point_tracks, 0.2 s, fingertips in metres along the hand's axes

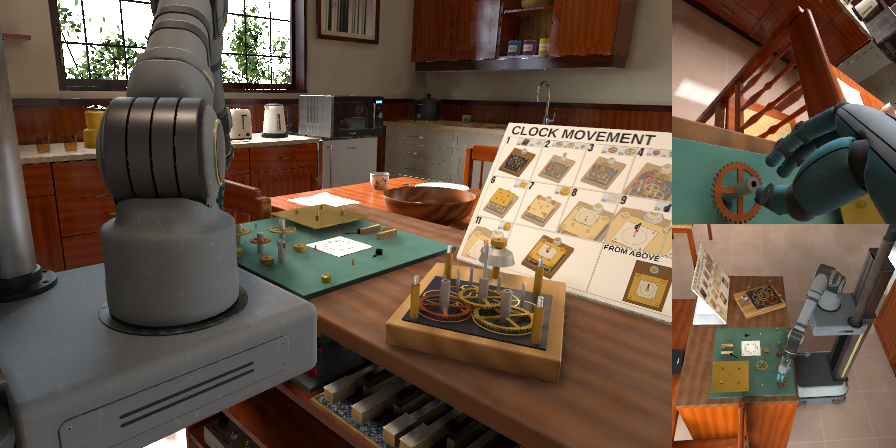R -261 -45 1082, -2 96 29, -11 -29 95, 15, tips 12 25 105, 20 53 106, 6 54 105. Base. Camera 323, 1 -97 -26
0: (213.2, 147.3, 1.047)
1: (214.9, 204.3, 1.066)
2: (216.8, 200.2, 1.099)
3 thumb: (0.012, 0.025, 0.105)
4 index: (0.020, 0.053, 0.106)
5 middle: (0.006, 0.054, 0.105)
base: (0.000, 0.000, 0.000)

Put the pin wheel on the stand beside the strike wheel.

0: (214.1, 152.8, 1.052)
1: (215.5, 209.8, 1.067)
2: (217.8, 204.8, 1.107)
3 thumb: (0.013, 0.022, 0.105)
4 index: (0.020, 0.057, 0.106)
5 middle: (0.006, 0.057, 0.105)
